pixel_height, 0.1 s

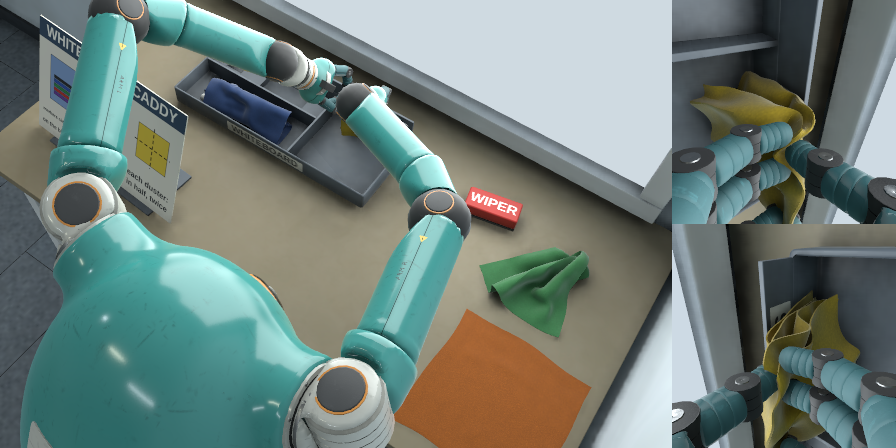R 120 1152 988, 24 77 59, -42 63 -65, 0, tips 0 -10 144, 12 5 144, -12 5 146. L 55 1155 1035, 56 75 34, 43 -62 65, 0, tips 0 10 144, 12 -3 146, -12 -3 145. Base. Camera 1264, 2 85 53, 100 -3 0

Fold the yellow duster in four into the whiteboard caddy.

R377117101496500503501t500522487i500486493m500482490 L344100099497499504500t500478487i500519490m500515492
